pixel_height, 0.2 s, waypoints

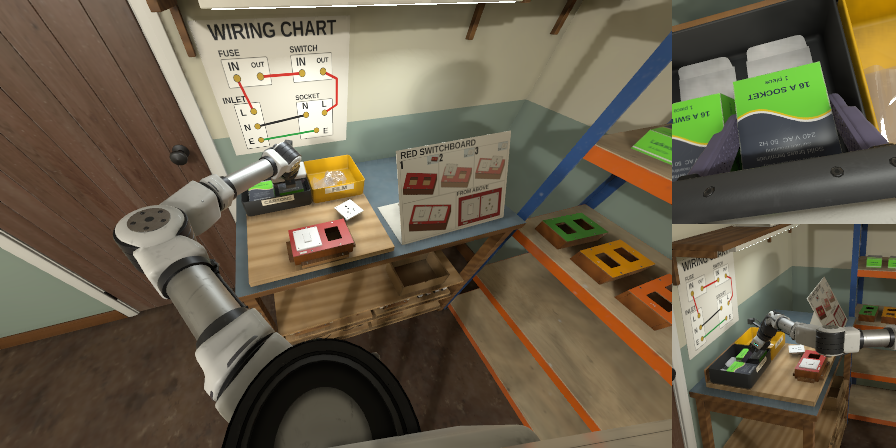R -174 512 678, -17 81 56, 96 0 29, 85. Base. Camera 601, 0 74 67, 100 0 0

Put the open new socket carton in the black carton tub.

R289183082507501501497 B501500500
